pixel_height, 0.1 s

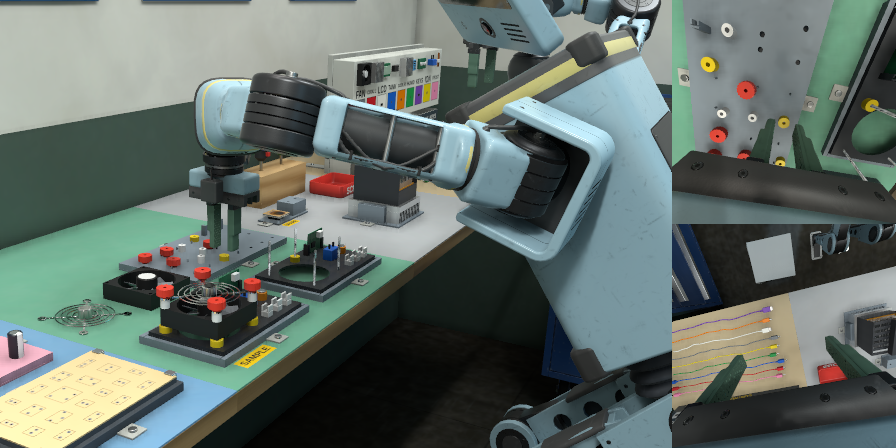R 336 197 1870, 0 100 0, -46 0 -89, 110. L -173 424 1315, 0 100 -1, 88 0 -47, 26. Base. Camera 470, 1 28 96, 100 -4 0

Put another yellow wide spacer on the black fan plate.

L223243041
